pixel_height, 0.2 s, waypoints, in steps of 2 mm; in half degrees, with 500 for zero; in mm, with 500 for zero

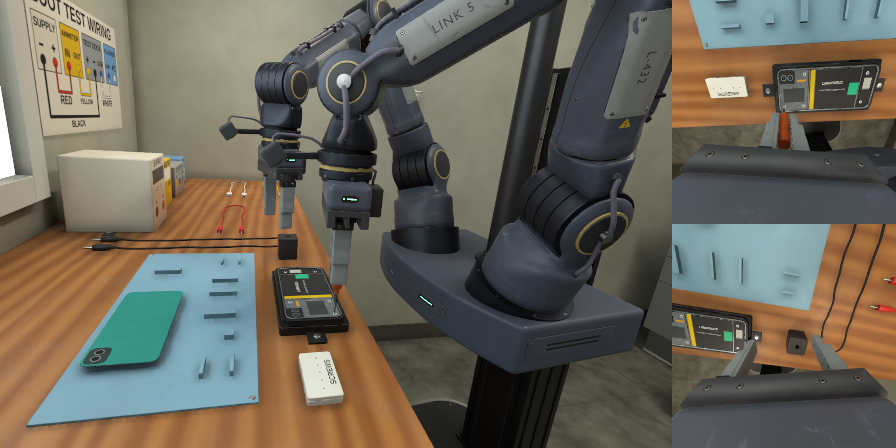R -95 172 643, -1 100 1, -45 -1 89, 80. L 16 185 434, 0 100 0, -8 0 100, 13. Camera 1085, 2 27 96, 100 -7 0

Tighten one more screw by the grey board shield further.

R276214457 L338268451500486500487
